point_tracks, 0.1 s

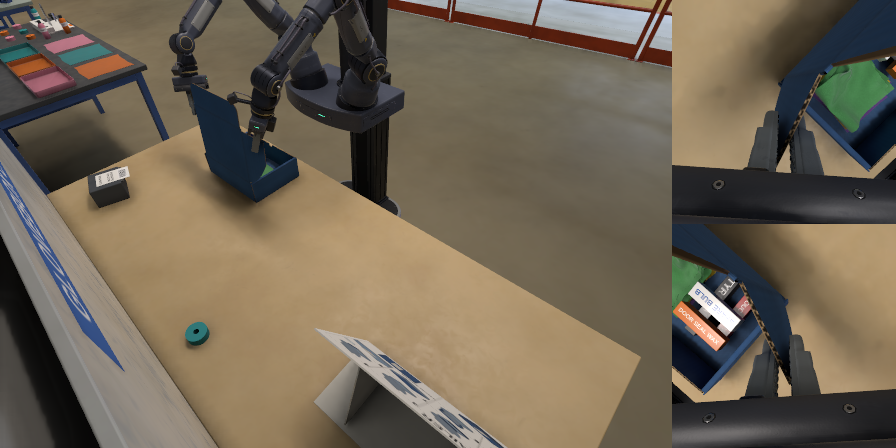R -508 -411 1381, 7 90 42, -100 8 1, 9. L -251 -242 1187, -28 67 69, 8 -70 71, 9. Base. Camera 1675, -6 -71 -70
0: (188.2, 75.2, 1.331)
1: (199.9, 110.0, 1.381)
2: (192.0, 110.7, 1.381)
10: (260.5, 112.5, 1.104)
11: (256.0, 143.1, 1.197)
12: (253.9, 148.3, 1.176)
base: (0.000, 0.000, 0.000)

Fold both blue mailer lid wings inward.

0: (189.8, 74.9, 1.329)
1: (200.8, 109.9, 1.378)
2: (193.1, 110.4, 1.380)
10: (260.2, 111.2, 1.109)
11: (255.4, 142.2, 1.201)
12: (253.7, 147.3, 1.180)
